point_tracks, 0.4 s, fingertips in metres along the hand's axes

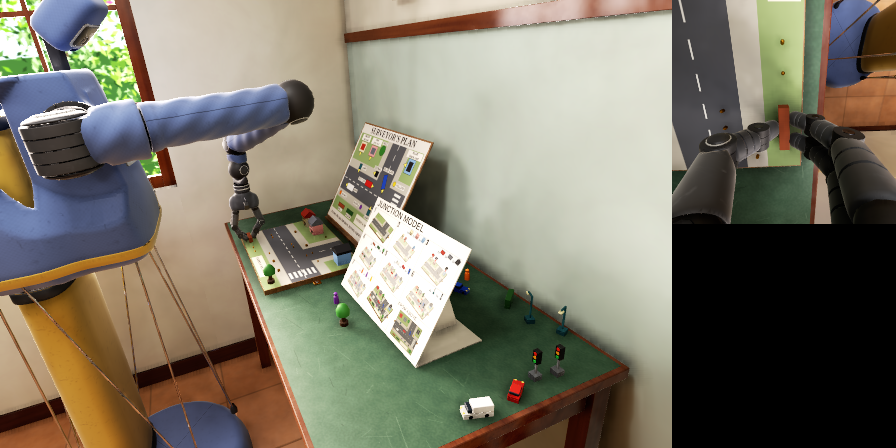R -343 39 1648, 7 92 38, -96 17 -23, 10, tips 0 -16 176, 15 14 178, -15 17 178. Base. Camera 702, -10 -91 -39
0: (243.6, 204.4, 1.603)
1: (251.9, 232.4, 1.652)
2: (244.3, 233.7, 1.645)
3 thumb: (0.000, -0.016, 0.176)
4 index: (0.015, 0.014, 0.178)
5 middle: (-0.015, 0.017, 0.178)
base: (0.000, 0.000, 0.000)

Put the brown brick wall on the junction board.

0: (243.9, 206.9, 1.607)
1: (251.0, 234.9, 1.654)
2: (245.9, 235.8, 1.650)
3 thumb: (0.000, -0.010, 0.174)
4 index: (0.015, 0.008, 0.176)
5 middle: (-0.015, 0.011, 0.176)
